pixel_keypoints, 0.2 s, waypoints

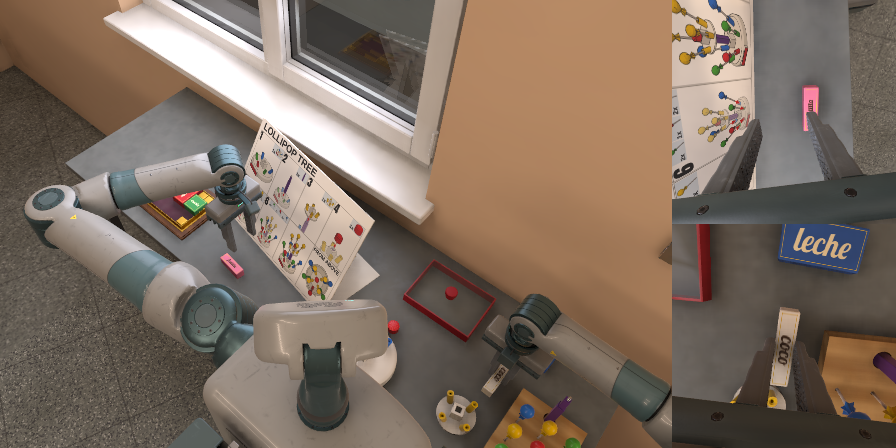R 357 328 1205, -1 60 80, 74 54 -40, 22. L -234 35 1367, -1 61 79, -65 60 -46, 55. Base. Camera 1208, 1 -61 -80

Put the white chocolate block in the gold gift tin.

R675692510654719507666731512 L399474500 B500500500
